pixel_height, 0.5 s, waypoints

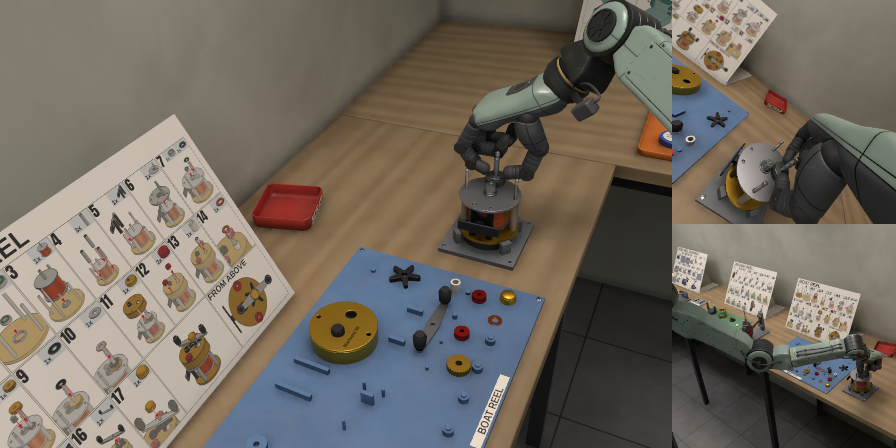R 197 539 823, -5 100 2, -88 -5 48, 8, tips 22 36 128, 24 74 131, 8 53 86, -13 48 77. Base. Camera 635, -5 60 80, 100 8 0

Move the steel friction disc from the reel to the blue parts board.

R495167108500500500492t501504499i501496498m500500492r500501494 B500500500
